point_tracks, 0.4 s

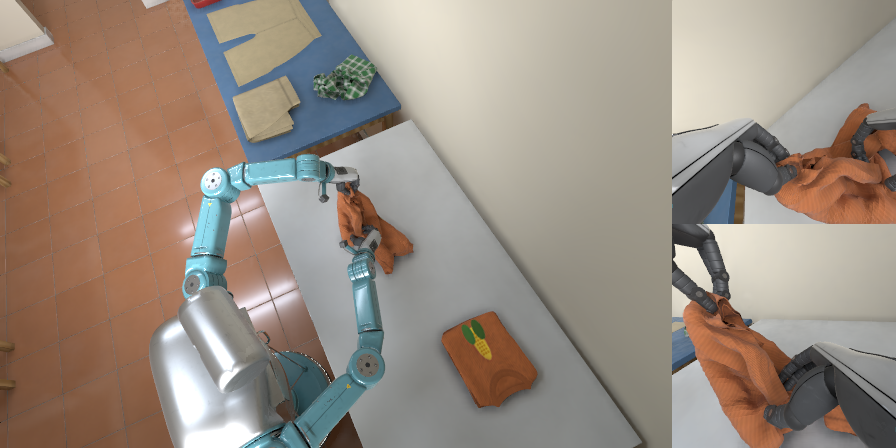R 80 32 1378, -40 -22 89, 83 -50 24, 33, tips 15 23 125, 21 71 125, 4 71 125. L 43 -108 1314, 12 46 88, -87 47 -12, 0, tips 18 -44 122, 20 -58 126, 4 -53 124. Base. Camera 2118, -12 -45 -88
0: (375.1, 241.4, 1.271)
1: (351.9, 236.3, 1.371)
2: (364.4, 228.4, 1.384)
3: (0.015, 0.023, 0.125)
4: (0.021, 0.071, 0.125)
5: (0.004, 0.071, 0.125)
10: (344.5, 169.3, 1.208)
11: (345.5, 191.6, 1.313)
12: (350.8, 188.8, 1.315)
13: (0.018, -0.044, 0.122)
14: (0.020, -0.058, 0.126)
15: (0.004, -0.053, 0.124)
base: (0.000, 0.000, 0.000)

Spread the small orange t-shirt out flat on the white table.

0: (375.1, 241.4, 1.271)
1: (353.7, 235.2, 1.373)
2: (362.7, 229.5, 1.382)
3: (0.015, 0.031, 0.125)
4: (0.021, 0.063, 0.125)
5: (0.004, 0.062, 0.125)
10: (344.5, 169.3, 1.208)
11: (345.6, 191.6, 1.313)
12: (350.9, 188.7, 1.315)
13: (0.020, -0.072, 0.106)
14: (0.020, -0.031, 0.113)
15: (0.005, -0.045, 0.119)
